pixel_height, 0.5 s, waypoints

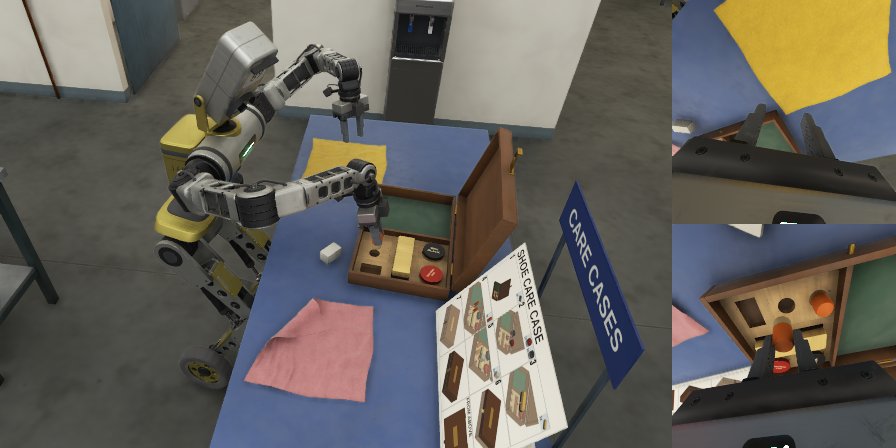R 145 940 1012, 29 95 -7, 22 0 98, 26. L 82 875 1413, 13 98 -15, 76 0 65, 50. Base. Camera 1037, 2 66 75, 100 -3 0

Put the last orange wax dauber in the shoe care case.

R376236085500500500474 L352135162 B500500500
